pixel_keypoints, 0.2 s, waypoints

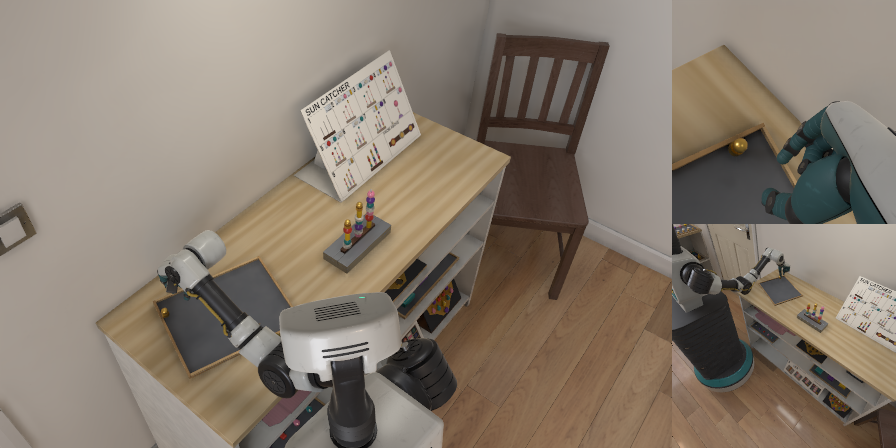R -384 168 1496, 0 70 72, -89 -33 32, 14, tips 15 26 125, 15 67 126, 6 43 74, -10 40 66, -22 39 60. Base. Camera 2063, 0 -70 -72

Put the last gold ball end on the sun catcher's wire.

R321565497336615498325609496t500501499i500499500m500500500r500500500l500500500 B500500500
